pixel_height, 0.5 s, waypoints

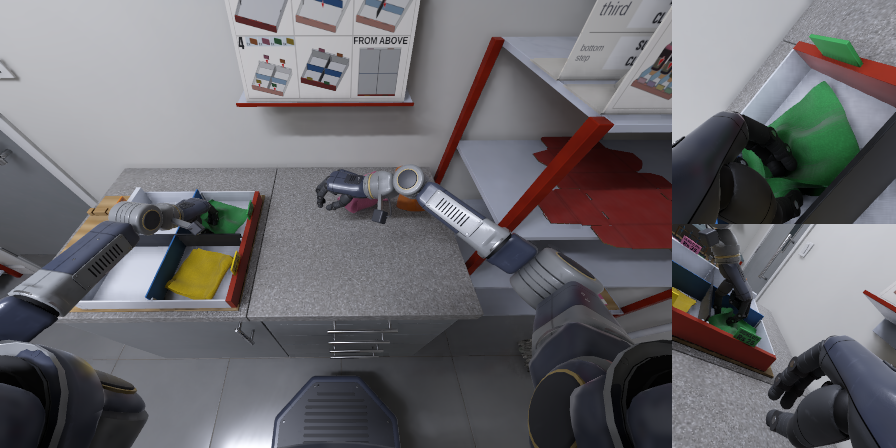R -26 495 453, -44 88 16, -83 -47 31, 7, tips 15 36 125, 23 58 126, 7 57 126, -10 40 66, -21 39 60. L -385 596 455, -6 99 11, -25 9 -96, 18, tips 15 -31 123, 24 -64 125, 6 -65 125, -10 -40 65, -21 -39 59. Base. Head 0 52. Camera 633, 0 79 61, 100 0 0

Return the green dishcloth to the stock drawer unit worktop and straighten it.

R325203137500500500499t500501499i500500500m500499500r500499500l500500500 L209225036504500499482t501486496i499509498m500508498r500500498l501500497 B500500500
